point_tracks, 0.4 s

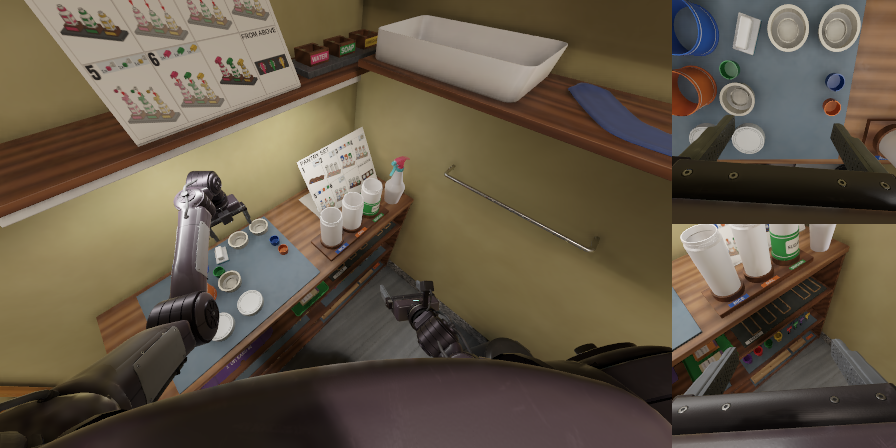R 199 194 686, -9 -25 96, 99 -10 7, 104. L -356 16 772, 0 61 80, 77 -51 38, 108. Base. Head -7 53. Camera 1649, 0 -61 -80
0: (417.6, 310.9, 0.570)
1: (380.2, 288.8, 0.681)
2: (419.5, 284.1, 0.690)
10: (217.1, 204.4, 0.677)
11: (248.9, 218.5, 0.796)
12: (213.6, 237.6, 0.748)
base: (0.000, 0.000, 0.000)
head: (-0.120, 0.919)

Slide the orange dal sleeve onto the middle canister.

0: (418.2, 310.6, 0.571)
1: (380.6, 288.6, 0.682)
2: (419.9, 283.9, 0.691)
10: (217.9, 204.2, 0.677)
11: (249.4, 218.4, 0.797)
12: (214.1, 237.4, 0.748)
base: (-0.029, 0.011, 0.066)
